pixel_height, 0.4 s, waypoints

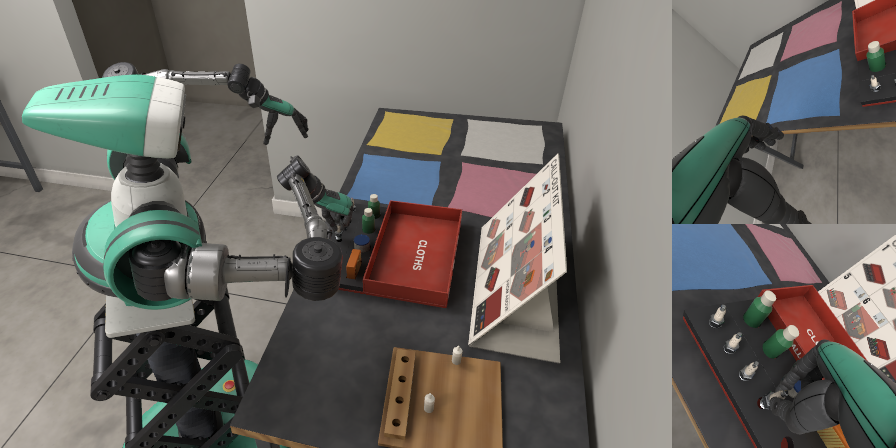R -39 900 1102, 0 100 -1, 98 1 20, 0, tips 18 38 124, 16 56 125, 6 45 63, -10 43 56, -22 42 51. L -189 785 1389, 0 100 0, -95 0 -30, 96, tips 15 12 123, 21 -106 124, 4 -106 125, -13 -107 122, -28 -104 102. Base. Camera 975, -3 63 78, 100 5 0

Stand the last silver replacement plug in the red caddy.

R337227072500500491500t501530485i507469483m500499501r500500500l501499501 B500500500
